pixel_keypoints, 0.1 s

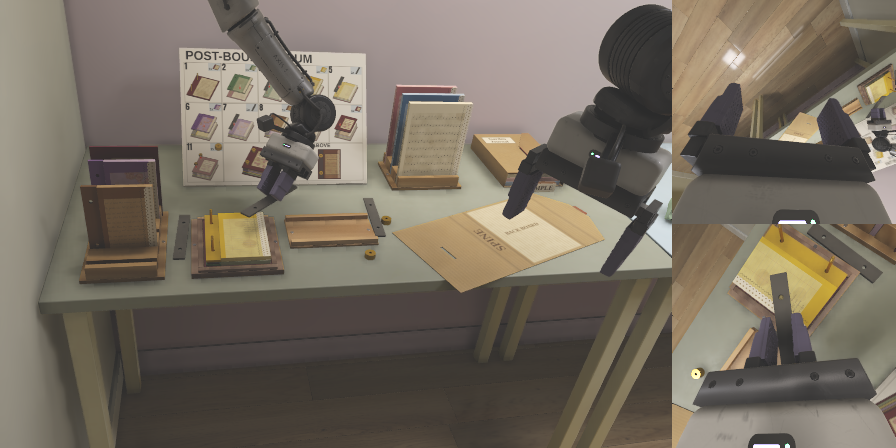R -126 -67 1179, -46 88 -13, -83 -37 43, 21. L 222 6 586, -26 82 51, -74 -51 44, 94. Base. Camera 693, 9 -83 -54

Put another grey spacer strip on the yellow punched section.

R446368491430455489415447484 L788340500
